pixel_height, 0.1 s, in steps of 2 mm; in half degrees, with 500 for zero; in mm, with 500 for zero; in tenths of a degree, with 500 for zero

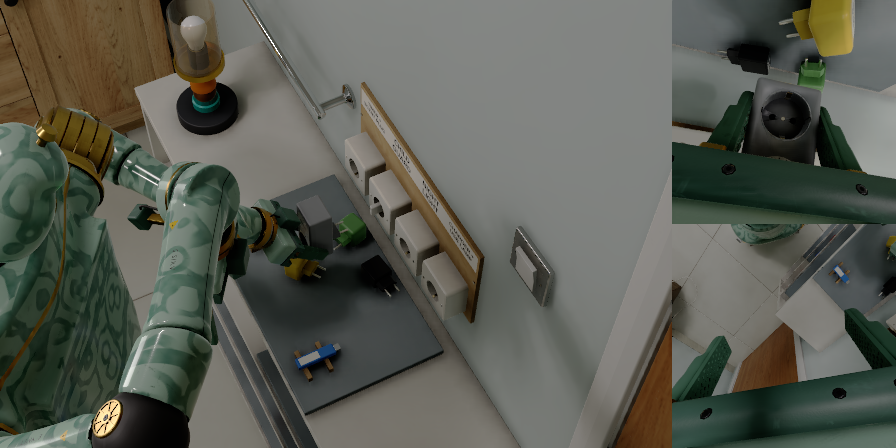R -174 1193 732, 0 100 0, 13 0 99, 110. L -75 1595 1090, 63 71 31, -44 0 90, 55. Base. Camera 2507, -2 82 58, 100 2 0

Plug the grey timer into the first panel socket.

R217294657 L307210472501500499490 B500500500
